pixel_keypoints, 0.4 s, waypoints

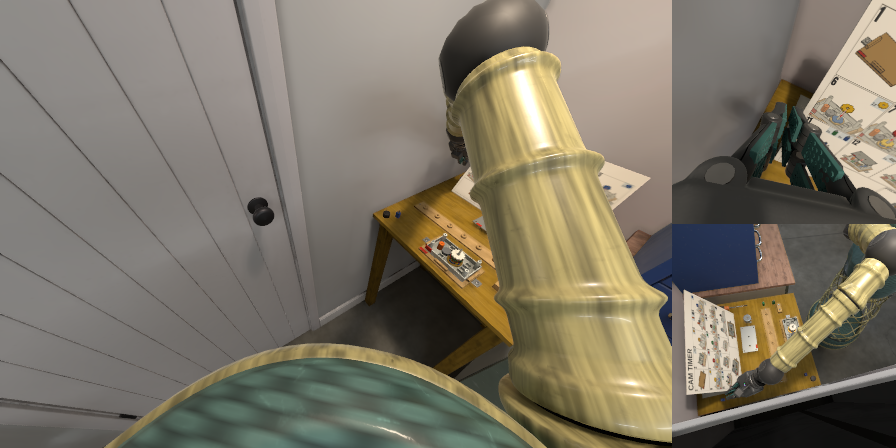R 524 -269 910, 53 16 83, 66 54 -53, 7. Camera 1414, 0 -70 -72

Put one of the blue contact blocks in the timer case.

R626388546624402544632408538
